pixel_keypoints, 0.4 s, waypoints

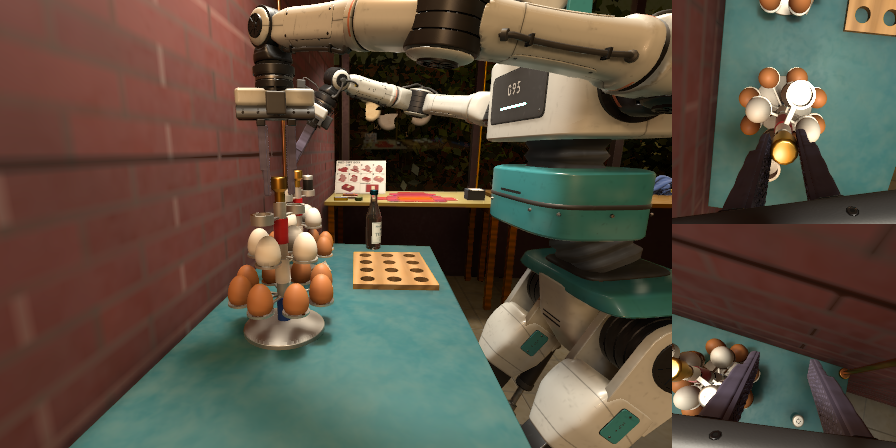R -125 -192 1041, -49 85 16, -4 -21 98, 59. L -101 -64 626, 1 98 21, 98 -5 18, 30. Base. Camera 339, -1 -98 -21

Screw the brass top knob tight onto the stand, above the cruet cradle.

R478348500457403500459402500 L441342500455445497432446504
